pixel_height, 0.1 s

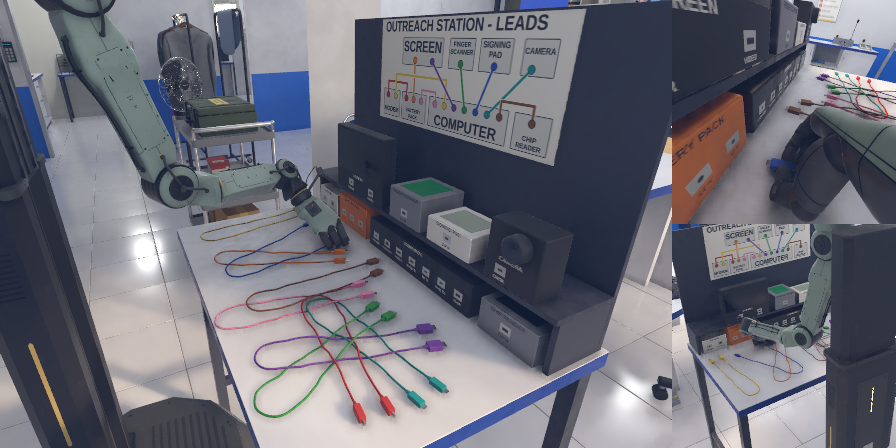R 8 567 1104, 40 89 21, 46 0 -89, 1, tips 23 40 128, 25 69 130, 8 52 88, -13 49 78. Camera 566, -1 42 91, 100 1 0

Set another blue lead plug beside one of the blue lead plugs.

R339237014500498500499t501517491i503484490m500500496r500500496
